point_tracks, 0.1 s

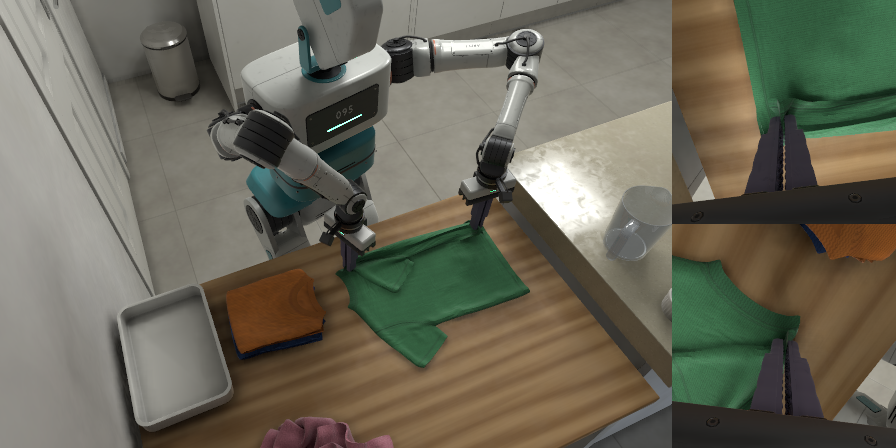R 34 102 1365, 2 63 78, -70 -55 46, 4. L 373 -3 1417, 2 63 78, -94 27 -20, 4. Base. Camera 1952, -2 -63 -78
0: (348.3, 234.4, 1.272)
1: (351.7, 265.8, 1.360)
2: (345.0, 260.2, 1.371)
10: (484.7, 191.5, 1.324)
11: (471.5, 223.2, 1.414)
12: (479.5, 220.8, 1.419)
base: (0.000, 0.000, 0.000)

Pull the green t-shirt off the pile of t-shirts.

0: (347.9, 234.5, 1.274)
1: (350.7, 265.3, 1.363)
2: (345.1, 260.8, 1.372)
10: (484.6, 195.6, 1.330)
11: (471.2, 227.0, 1.421)
12: (479.8, 224.4, 1.426)
